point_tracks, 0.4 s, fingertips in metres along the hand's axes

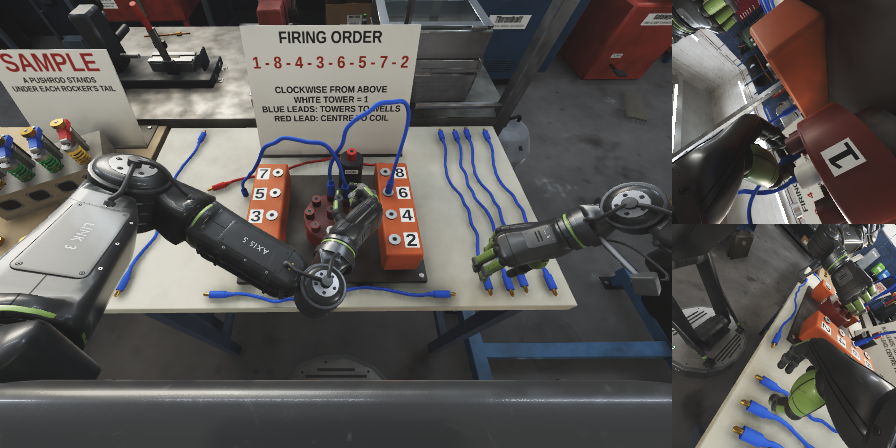R 319 96 553, 1 53 84, -100 0 1, 40, tips 15 19 124, 24 74 125, 6 74 125, -10 40 66, -21 39 59. L 24 -62 549, -27 -74 62, -96 23 -15, 10, tips 15 -31 124, 24 -57 126, 7 -56 125, -9 -40 61, -21 -40 55. Base. Head 0 57. Camera 1429, 0 -54 -84
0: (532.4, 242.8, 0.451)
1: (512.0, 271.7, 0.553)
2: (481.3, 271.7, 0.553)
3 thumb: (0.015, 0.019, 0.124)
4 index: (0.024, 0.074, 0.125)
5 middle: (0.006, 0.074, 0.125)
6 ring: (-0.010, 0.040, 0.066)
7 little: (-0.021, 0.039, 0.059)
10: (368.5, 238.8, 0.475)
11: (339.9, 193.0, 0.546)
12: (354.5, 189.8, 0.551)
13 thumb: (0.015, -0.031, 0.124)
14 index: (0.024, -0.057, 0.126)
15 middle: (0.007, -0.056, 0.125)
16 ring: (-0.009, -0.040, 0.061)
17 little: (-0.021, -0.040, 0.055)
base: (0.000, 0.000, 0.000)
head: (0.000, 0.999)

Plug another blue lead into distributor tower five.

0: (532.2, 242.7, 0.452)
1: (511.9, 271.5, 0.553)
2: (481.2, 271.6, 0.553)
4 index: (0.024, 0.075, 0.125)
10: (368.6, 238.1, 0.473)
11: (342.4, 191.8, 0.545)
12: (352.2, 189.6, 0.549)
13 thumb: (0.021, -0.077, 0.098)
14 index: (0.019, -0.032, 0.113)
15 middle: (0.005, -0.034, 0.111)
16 ring: (-0.010, -0.041, 0.058)
17 little: (-0.021, -0.041, 0.052)
